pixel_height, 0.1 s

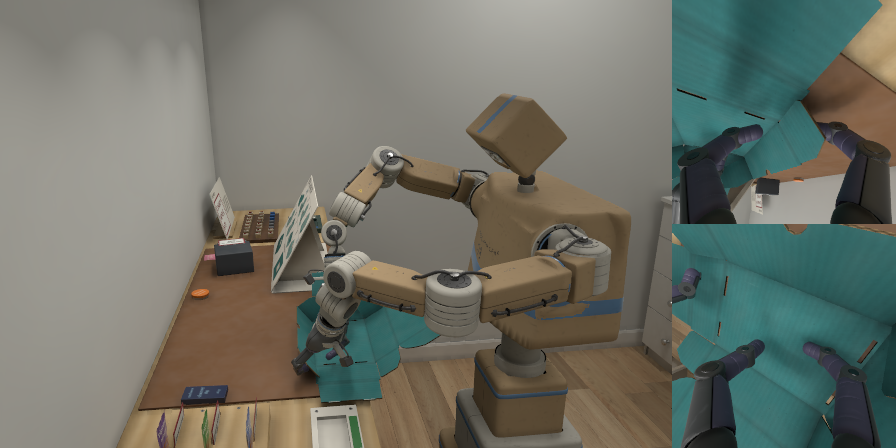R -10 658 1216, 3 92 -40, -38 38 85, 44, tips 0 -31 146, 0 30 146. L -60 662 1055, -22 87 43, -81 8 -58, 45, tips 0 32 130, 0 -30 130. Base. Camera 693, -1 30 95, 100 3 0

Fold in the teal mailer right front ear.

R338329027499500499526t500500500i500526502 L325355045502489493501t500500499i500499500 B500500500
